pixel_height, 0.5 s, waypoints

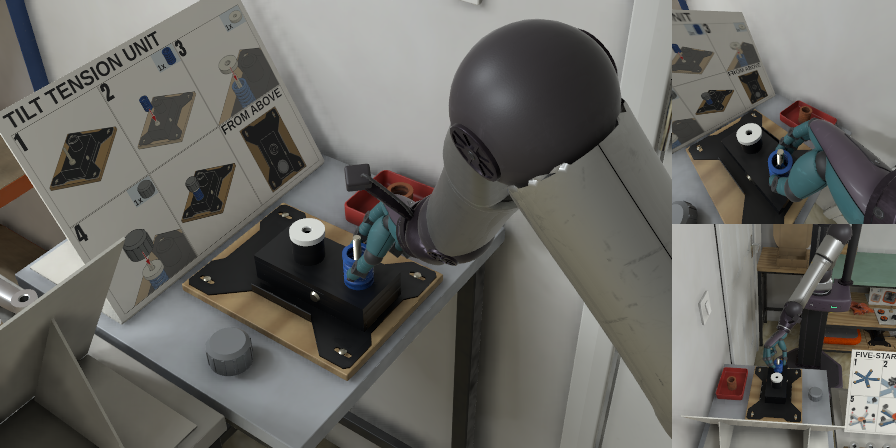R -13 729 812, -54 83 13, 23 0 97, 31, tips 15 20 124, 24 66 125, 7 67 126, -10 43 56, -22 42 51. Camera 819, -4 64 77, 100 6 0

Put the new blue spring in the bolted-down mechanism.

R356231129500500500549t500478500i500529500m500528500r500499505l500499504
